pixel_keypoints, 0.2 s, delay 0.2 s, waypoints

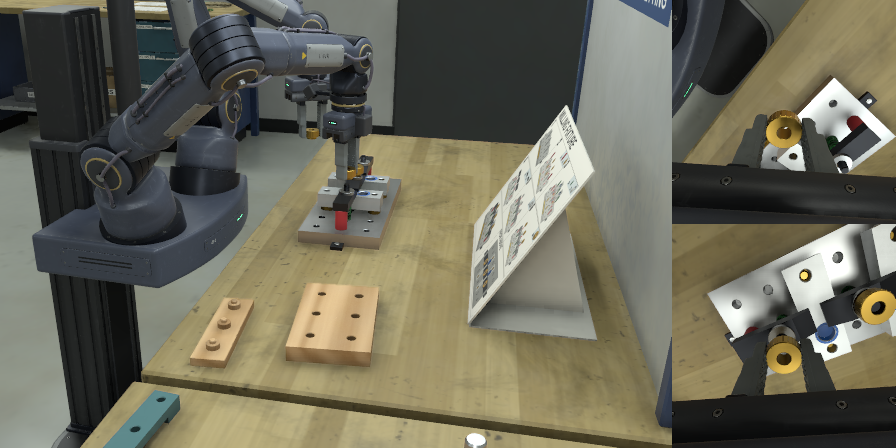R 21 -104 1405, -1 93 38, 51 -32 80, 30. L -54 -206 1609, -2 93 37, 91 -13 39, 32. Base. Camera 559, 1 -93 -38

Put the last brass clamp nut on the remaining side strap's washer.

R511328500505423503515415497 L477283515486361514470364516 B500500500
